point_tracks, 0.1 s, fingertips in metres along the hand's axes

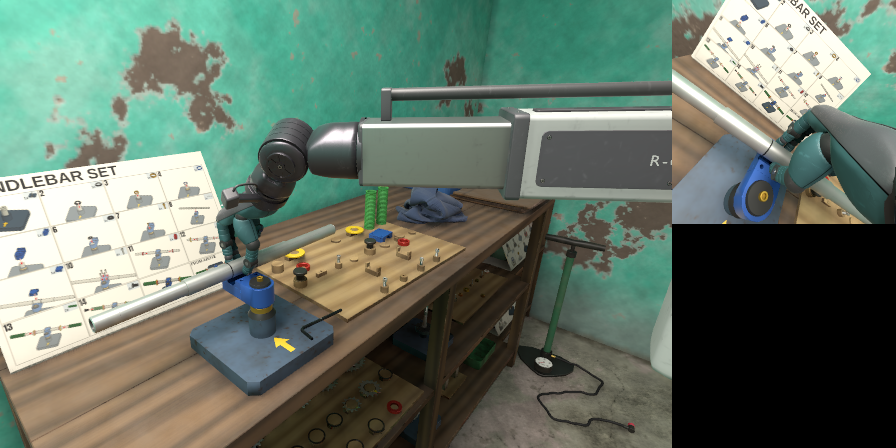R -160 65 657, -2 94 35, -74 -25 63, 21, tips 15 28 122, 24 64 123, 6 64 122, -8 28 64, -17 31 57. Base. Camera 433, 2 -93 -36
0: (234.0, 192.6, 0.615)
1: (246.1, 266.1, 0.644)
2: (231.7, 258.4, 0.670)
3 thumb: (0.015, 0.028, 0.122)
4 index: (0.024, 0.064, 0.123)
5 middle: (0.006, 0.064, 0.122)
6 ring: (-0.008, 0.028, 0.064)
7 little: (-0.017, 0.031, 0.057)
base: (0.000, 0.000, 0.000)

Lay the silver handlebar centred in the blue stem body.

0: (234.2, 194.2, 0.616)
1: (243.6, 266.1, 0.649)
2: (234.5, 261.2, 0.666)
3 thumb: (0.017, 0.041, 0.118)
4 index: (0.023, 0.057, 0.122)
5 middle: (0.006, 0.059, 0.121)
6 ring: (-0.008, 0.029, 0.064)
7 little: (-0.016, 0.031, 0.057)
